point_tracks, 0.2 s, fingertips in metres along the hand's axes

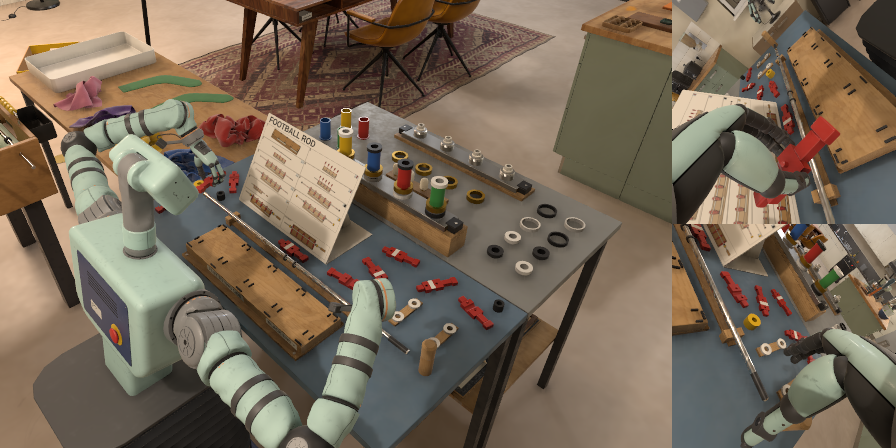R 92 215 1203, 0 77 64, 37 -59 72, 81, tips 13 -10 103, 18 89 104, 3 90 105. L -359 -125 1585, -1 77 64, -85 -34 40, 27, tips 13 -18 105, 18 -58 106, 3 -58 106. Base. Camera 1089, 0 -77 -64
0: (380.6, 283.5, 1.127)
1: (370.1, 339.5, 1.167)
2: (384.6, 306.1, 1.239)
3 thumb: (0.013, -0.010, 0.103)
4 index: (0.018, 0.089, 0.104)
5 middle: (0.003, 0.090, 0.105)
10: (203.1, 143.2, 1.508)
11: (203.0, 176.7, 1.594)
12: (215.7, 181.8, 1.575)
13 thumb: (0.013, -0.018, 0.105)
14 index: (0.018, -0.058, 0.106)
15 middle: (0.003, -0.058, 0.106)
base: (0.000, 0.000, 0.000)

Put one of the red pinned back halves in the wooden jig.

0: (380.5, 283.4, 1.127)
1: (370.0, 339.4, 1.167)
2: (384.6, 306.0, 1.239)
10: (198.4, 159.5, 1.495)
11: (201.1, 193.0, 1.580)
12: (208.7, 197.5, 1.564)
13 thumb: (0.014, -0.029, 0.103)
14 index: (0.018, -0.051, 0.104)
15 middle: (0.003, -0.053, 0.104)
